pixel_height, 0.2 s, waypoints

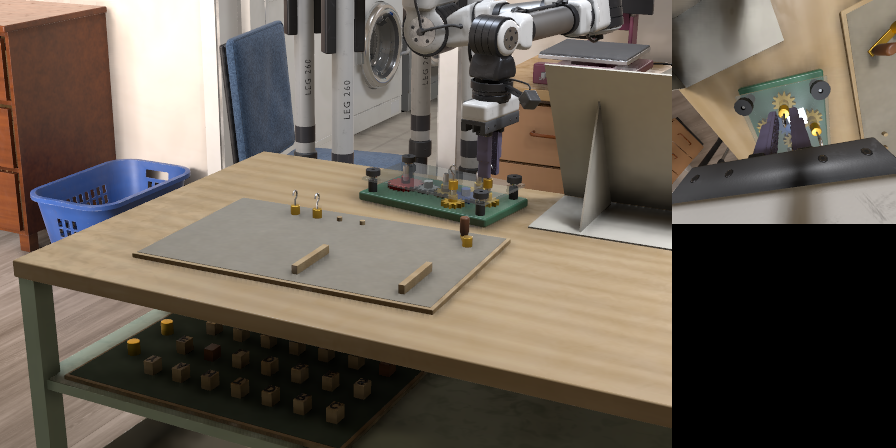R 253 523 1813, 0 100 0, -62 0 -79, 16. Base. Camera 604, 0 32 95, 100 1 0

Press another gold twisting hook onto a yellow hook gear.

R487155103500501500500 B500500500
